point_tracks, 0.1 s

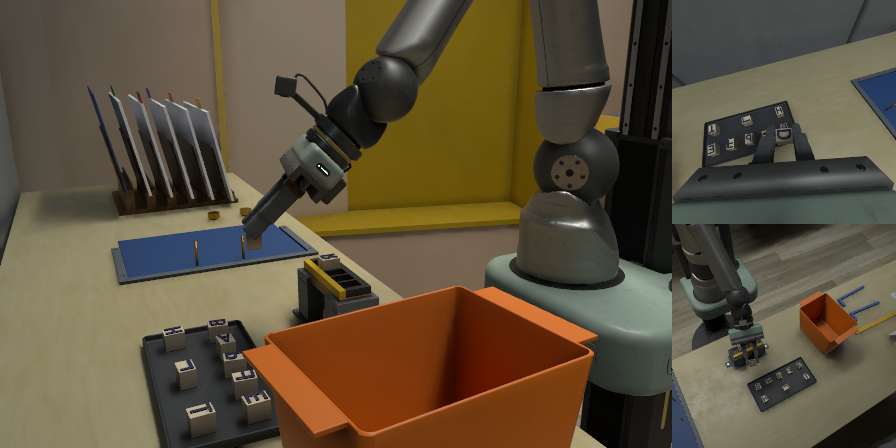R -98 0 747, -70 71 8, -17 -27 95, 23. Camera 360, -2 -96 -28
0: (323.0, 151.5, 0.737)
1: (254.4, 227.8, 0.726)
2: (252.8, 218.1, 0.767)

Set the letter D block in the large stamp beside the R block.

0: (332.5, 151.5, 0.730)
1: (261.1, 224.2, 0.737)
2: (264.1, 216.3, 0.770)
